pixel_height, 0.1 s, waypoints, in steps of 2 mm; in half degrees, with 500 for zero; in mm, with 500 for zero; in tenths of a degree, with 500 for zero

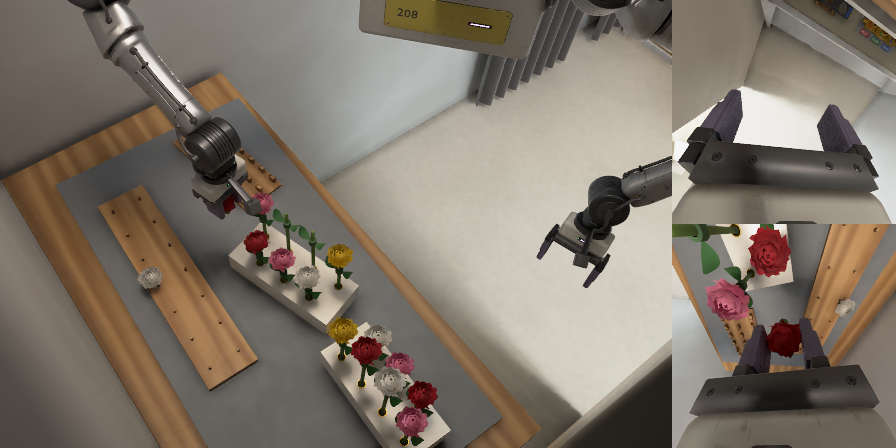R -194 1062 723, -1 100 0, -60 -1 -80, 38. L 494 1175 655, -21 94 -27, -79 0 61, 94. Base. Camera 2131, 2 84 54, 100 -2 0

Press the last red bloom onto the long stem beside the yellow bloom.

R248202544500499499499 L566264478500500500500 B500500500
